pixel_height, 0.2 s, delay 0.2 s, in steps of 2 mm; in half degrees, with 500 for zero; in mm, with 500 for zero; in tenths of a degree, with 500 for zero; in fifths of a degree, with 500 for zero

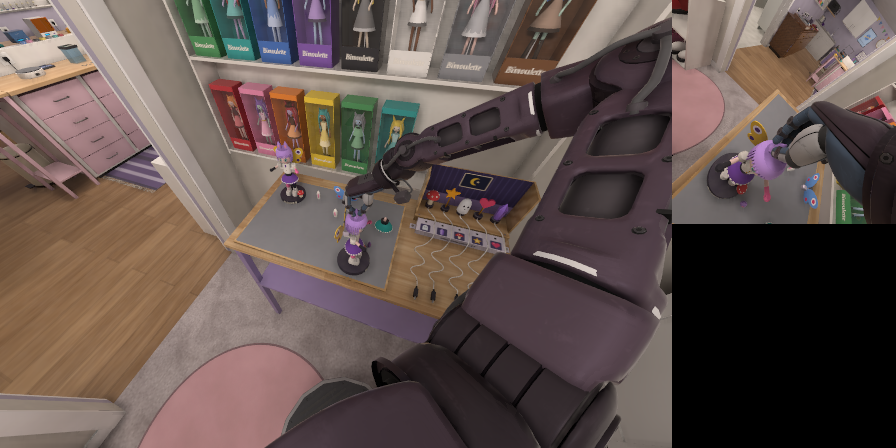R 44 414 385, -1 100 0, -96 -1 26, 3, tips 13 32 104, 20 46 105, 6 49 105, -8 36 47, -18 35 43. Base. Head -31 49. Camera 1487, -2 77 64, 100 2 0

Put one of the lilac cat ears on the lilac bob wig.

R356212534501479501497t500507498i500498499m499492496r500500500l500500500 B500500500 E499500
